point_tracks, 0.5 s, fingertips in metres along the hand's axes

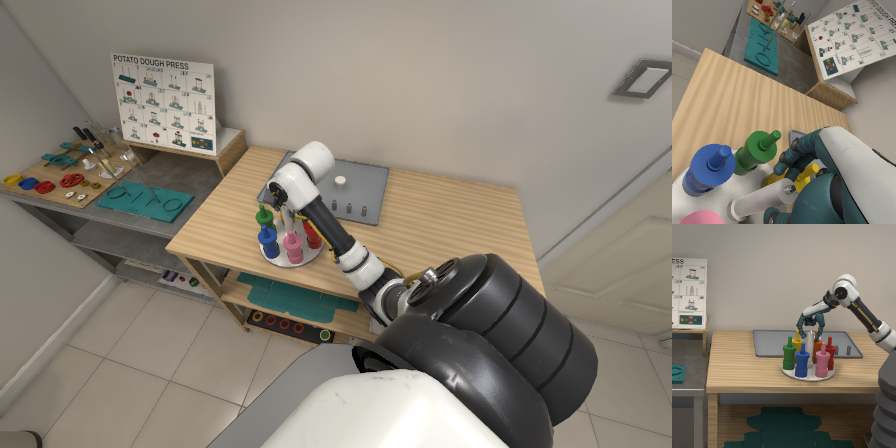R -138 -38 687, 0 63 78, -77 -49 40, 33, tips 14 23 124, 23 71 125, 6 70 125, -10 40 65, -21 39 58. Base. Head -44 50. Camera 648, 1 -64 -77
0: (276.5, 174.6, 0.594)
1: (291.1, 213.5, 0.677)
2: (277.7, 204.4, 0.698)
3 thumb: (0.014, 0.023, 0.124)
4 index: (0.023, 0.071, 0.125)
5 middle: (0.006, 0.070, 0.125)
6 ring: (-0.010, 0.040, 0.065)
7 little: (-0.021, 0.039, 0.058)
base: (0.000, 0.000, 0.000)
head: (-0.771, 0.868)

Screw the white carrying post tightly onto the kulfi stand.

0: (276.7, 173.9, 0.594)
1: (292.3, 206.8, 0.691)
2: (275.9, 210.5, 0.682)
3 thumb: (0.015, 0.027, 0.124)
4 index: (0.023, 0.066, 0.125)
5 middle: (0.006, 0.065, 0.125)
6 ring: (-0.010, 0.040, 0.066)
7 little: (-0.021, 0.039, 0.059)
